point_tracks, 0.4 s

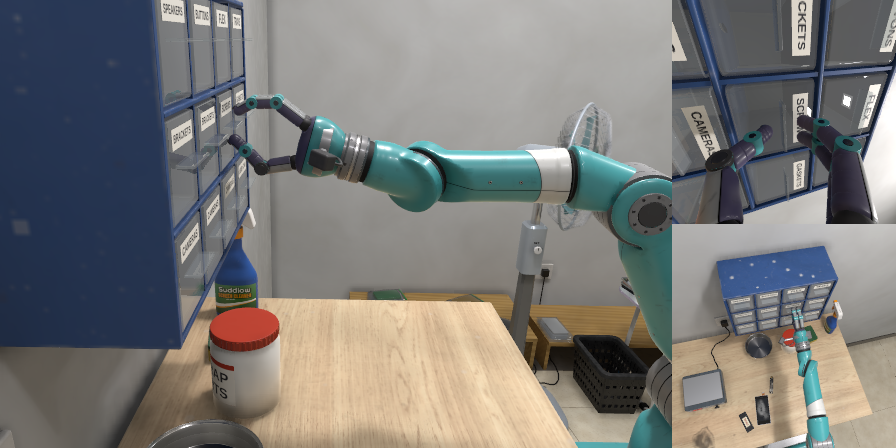R -114 -118 637, -96 -26 -10, 28 -91 -32, 24, tips 0 -19 121, 10 20 123, -10 20 123. Camera 1395, 2 -94 -33
0: (336.0, 152.4, 0.649)
1: (236.9, 142.9, 0.644)
2: (244.9, 107.8, 0.630)
3: (0.000, -0.019, 0.121)
4: (0.010, 0.020, 0.123)
5: (-0.010, 0.020, 0.123)

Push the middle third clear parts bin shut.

0: (345.9, 153.6, 0.649)
1: (246.4, 145.4, 0.644)
2: (255.8, 106.4, 0.628)
3: (0.000, -0.023, 0.123)
